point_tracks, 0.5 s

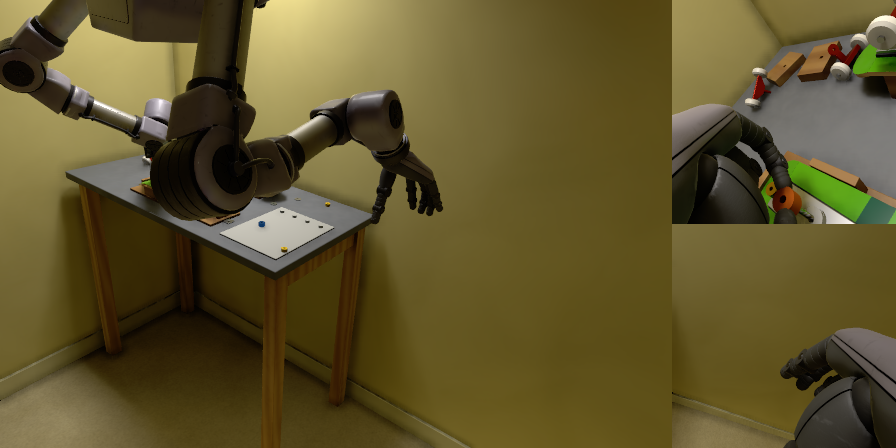R 118 -24 877, -8 90 43, 77 -21 60, 96, tips 15 -12 123, 26 105 124, 5 106 125, -16 106 122, -40 102 103. L -513 -163 1377, -10 88 47, 41 47 -78, 6, tips 15 -31 108, 22 -58 110, 5 -45 63, -12 -43 56, -28 -40 51. Base. Camera 1348, 8 -90 -43
0: (405.9, 150.2, 0.826)
1: (374.9, 216.9, 0.842)
2: (416.4, 204.9, 0.912)
3: (0.015, -0.012, 0.123)
4: (0.026, 0.105, 0.124)
5: (0.005, 0.106, 0.125)
6: (-0.016, 0.106, 0.122)
7: (-0.040, 0.102, 0.103)
10: (161.8, 130.3, 1.321)
11: (165.6, 170.5, 1.367)
12: (164.6, 167.4, 1.387)
13: (0.015, -0.031, 0.108)
14: (0.022, -0.058, 0.110)
15: (0.005, -0.045, 0.063)
16: (-0.012, -0.043, 0.056)
17: (-0.028, -0.040, 0.051)
base: (0.000, 0.000, 0.000)

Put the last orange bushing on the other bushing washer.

10: (162.0, 133.0, 1.324)
11: (165.7, 172.7, 1.373)
12: (164.9, 170.2, 1.389)
13: (0.016, -0.036, 0.106)
14: (0.021, -0.051, 0.106)
17: (-0.027, -0.040, 0.051)
